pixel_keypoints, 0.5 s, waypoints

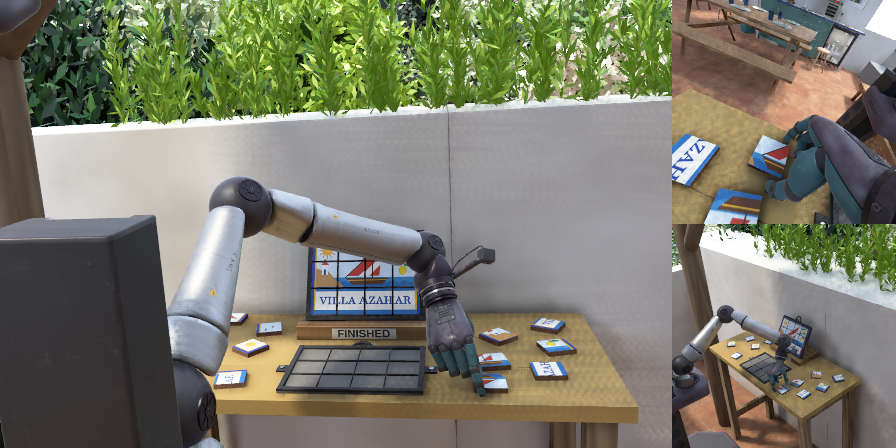R 238 256 1088, 39 91 12, -14 19 -97, 44, tips 15 7 124, 15 87 126, 6 44 74, -10 40 66, -22 39 60. Base. Camera 500, -6 -98 -20

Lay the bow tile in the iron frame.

R614633500640720492641737508t500513500i500489500m500500500r500500500l500500500
